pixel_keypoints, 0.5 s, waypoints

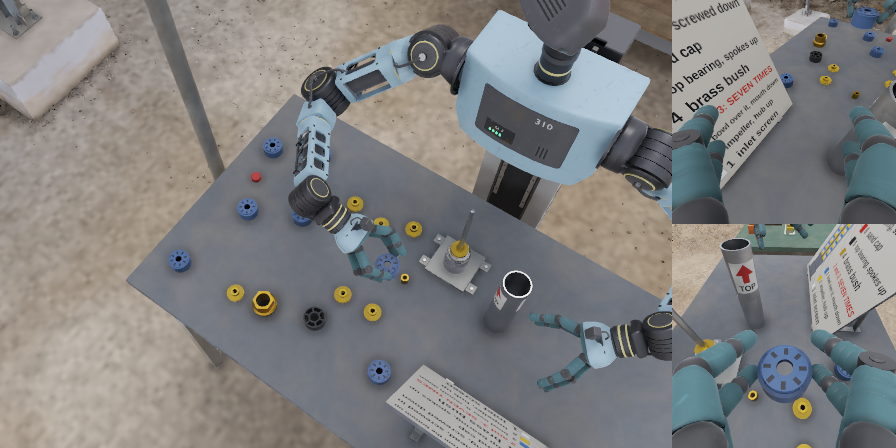R 112 83 1350, 75 63 23, -53 76 -37, 47, tips 19 -31 131, 19 32 131, -19 33 131, -19 -32 131. L 406 250 1267, -85 22 48, 2 -89 45, 112, tips 19 66 131, 19 -66 131, -19 -66 131, -19 66 131. Base. Camera 1477, -3 -45 -89

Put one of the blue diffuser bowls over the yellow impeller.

R567443444615443466618482463t500500500i500500500m500498500r500502500 L768676500 B500500500
